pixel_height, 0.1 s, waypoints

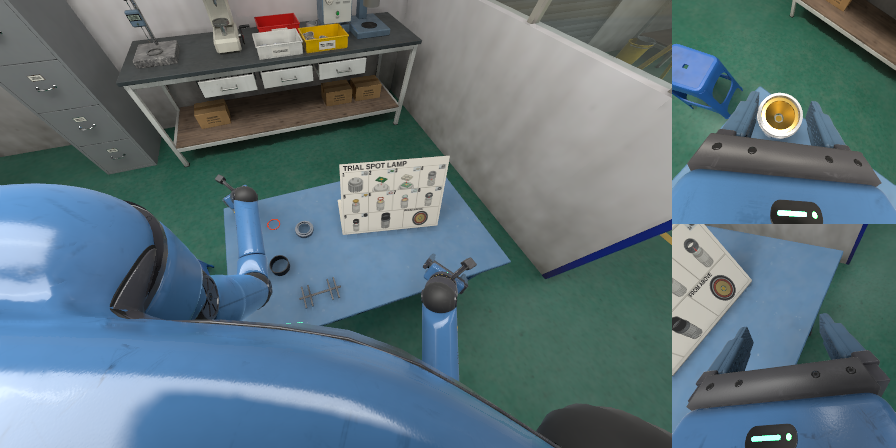R 356 689 258, 50 64 58, 75 0 -66, 94. L -423 732 586, -54 65 53, 69 -1 72, 67. Base. Camera 849, 0 85 53, 100 0 0

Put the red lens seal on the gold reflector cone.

R445267160501500500500 L233196123499500501516 B500500500
